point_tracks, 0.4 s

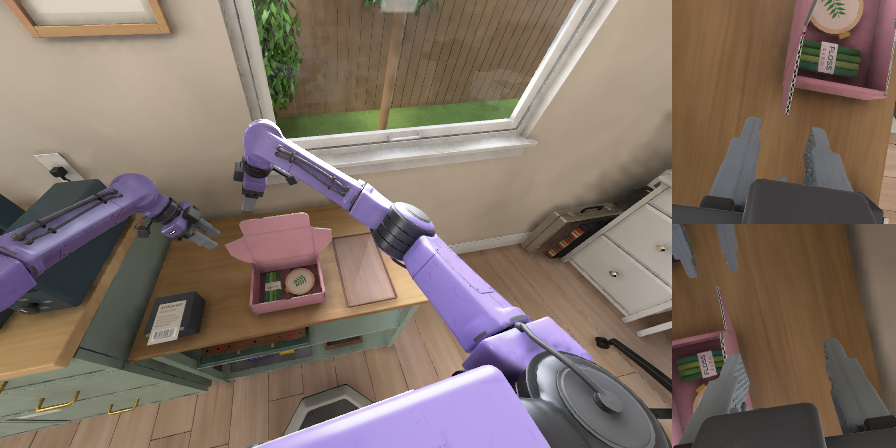R -245 -76 625, -46 46 76, -13 -88 45, 60. L -365 43 661, 43 54 73, 19 73 -65, 36. Base. Camera 750, 0 -67 -75
0: (255.4, 167.7, 0.533)
1: (246.6, 207.8, 0.606)
2: (247.9, 184.2, 0.643)
10: (172.4, 214.7, 0.574)
11: (209.6, 245.2, 0.643)
12: (212.9, 230.5, 0.679)
base: (0.000, 0.000, 0.000)

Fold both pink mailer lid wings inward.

0: (257.8, 168.6, 0.550)
1: (249.1, 207.4, 0.623)
2: (248.7, 184.1, 0.657)
10: (172.3, 214.8, 0.573)
11: (209.5, 245.3, 0.642)
12: (212.9, 230.6, 0.679)
